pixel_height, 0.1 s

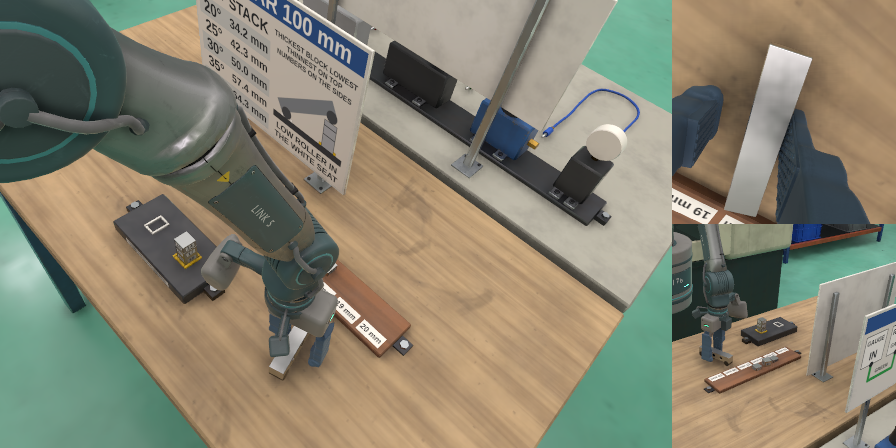R 12 720 339, 0 100 0, -90 0 43, 44. Camera 742, 10 78 62, 99 -12 0

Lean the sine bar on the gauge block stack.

R285338021500500500460
